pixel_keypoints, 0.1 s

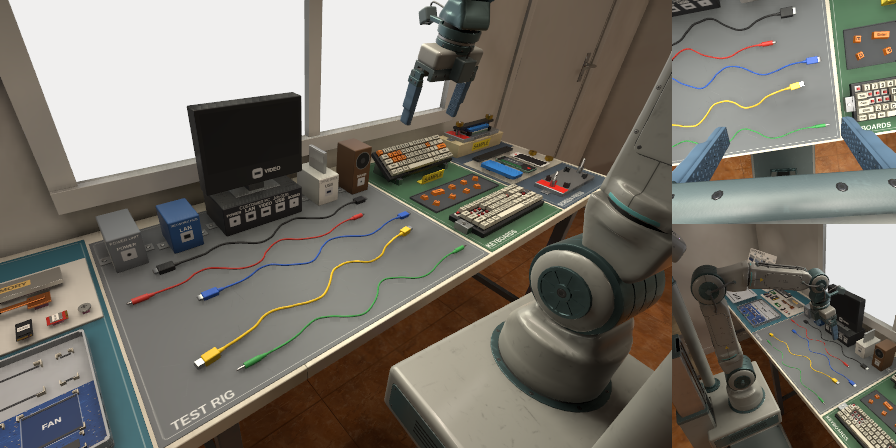R 180 -210 701, -15 73 67, 84 -26 47, 110. Camera 505, 4 -84 -54

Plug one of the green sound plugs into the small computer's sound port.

R596238433541344445594332453
